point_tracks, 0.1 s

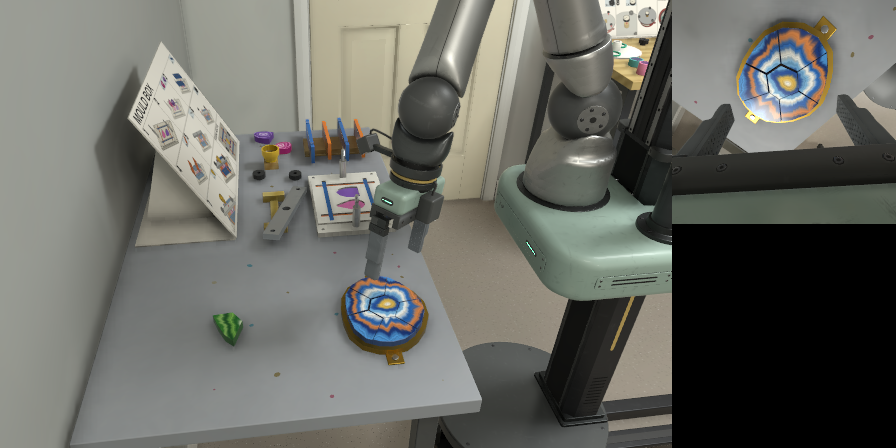R 87 46 819, -14 87 48, 63 -30 72, 103. Camera 612, 0 -82 -57
0: (411.3, 180.5, 0.762)
1: (369.9, 269.9, 0.775)
2: (416.6, 241.3, 0.864)

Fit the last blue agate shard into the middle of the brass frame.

0: (412.6, 178.3, 0.762)
1: (369.2, 268.4, 0.771)
2: (418.3, 239.4, 0.865)
